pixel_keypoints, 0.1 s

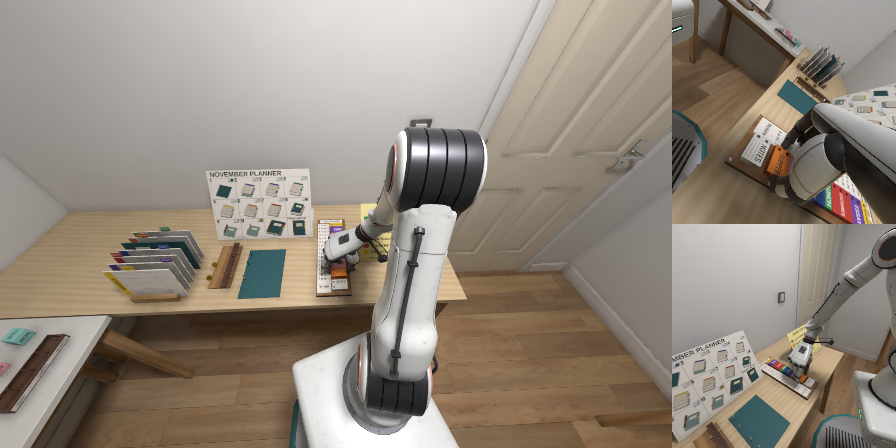R 10 177 856, -2 69 72, -100 2 -4, 33, tips 22 29 176, 22 103 178, 9 63 93, -14 60 83, -30 58 75. Base. Camera 782, 0 -69 -73

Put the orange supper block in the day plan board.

R502540500506567499497568500t500512498i501488498m500501497r500501498l500501499 B500500500
